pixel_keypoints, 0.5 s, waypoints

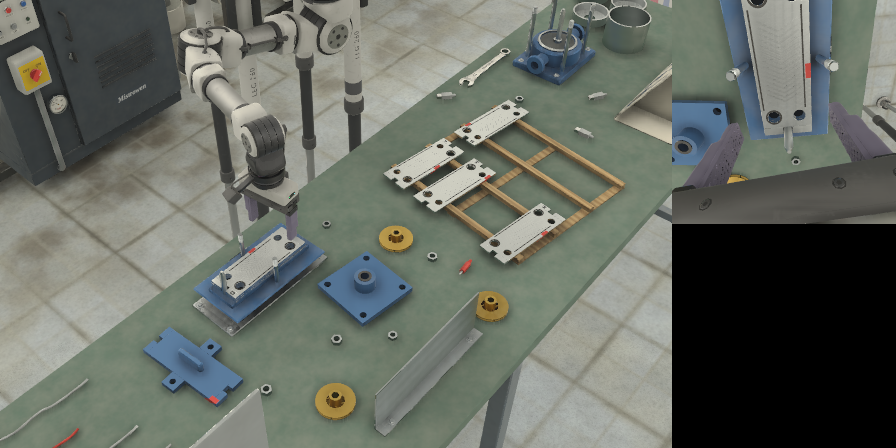R -127 -1 1617, 2 70 71, -83 -39 41, 86. Base. Camera 1280, -2 -71 -71

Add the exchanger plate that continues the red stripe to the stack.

R484383543510441561462458521
